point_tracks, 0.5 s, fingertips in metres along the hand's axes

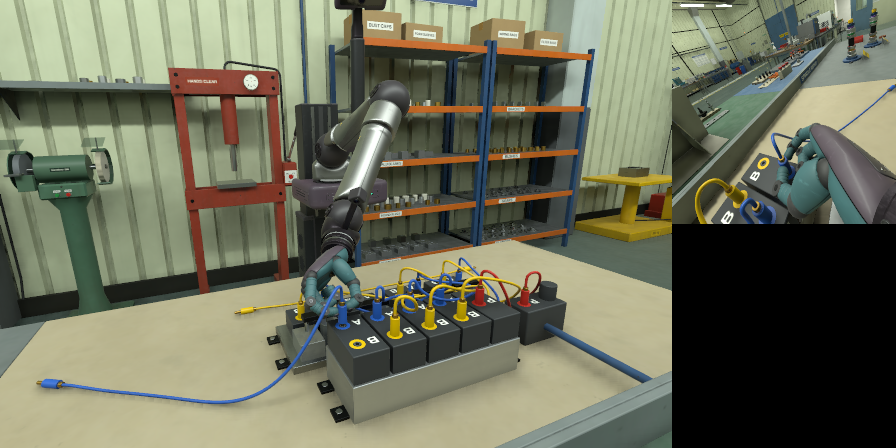R 16 141 538, 45 71 -55, -85 14 -51, 1, tips 19 38 106, 18 65 107, 6 45 63, -10 43 56, -22 41 51. Base. Camera 1212, -3 -97 -25
0: (313.4, 255.5, 0.604)
1: (351.4, 313.2, 0.544)
2: (339.8, 317.0, 0.533)
3 thumb: (0.019, 0.038, 0.106)
4 index: (0.018, 0.065, 0.107)
5 middle: (0.006, 0.045, 0.063)
6 ring: (-0.010, 0.043, 0.056)
7 little: (-0.022, 0.041, 0.051)
base: (0.000, 0.000, 0.000)

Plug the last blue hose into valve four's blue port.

0: (314.7, 242.8, 0.590)
1: (349.2, 305.3, 0.536)
2: (333.7, 308.6, 0.521)
3 thumb: (0.018, 0.031, 0.106)
4 index: (0.018, 0.063, 0.107)
5 middle: (0.006, 0.044, 0.070)
6 ring: (-0.010, 0.040, 0.061)
7 little: (-0.022, 0.040, 0.055)
